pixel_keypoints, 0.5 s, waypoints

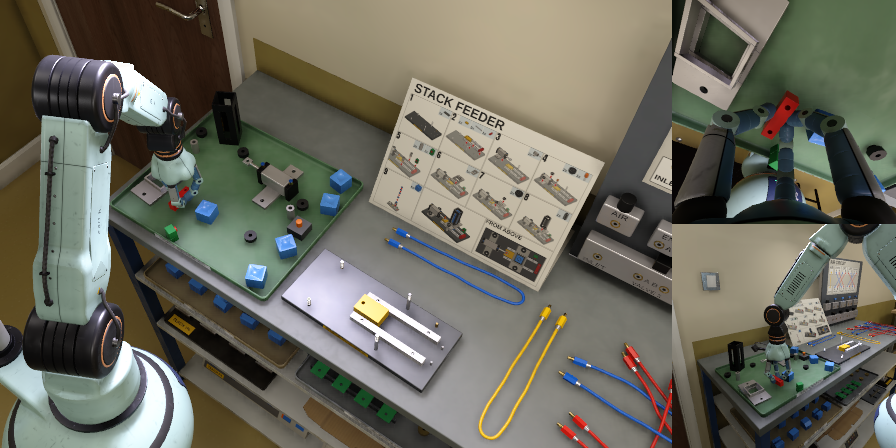R -344 -62 1509, 0 60 80, 85 43 -32, 10, tips 0 -19 147, 5 8 143, -8 8 143. Base. Camera 2104, -1 -60 -80

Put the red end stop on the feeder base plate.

R362397433369453436376458438t500514493i494490494m507493495
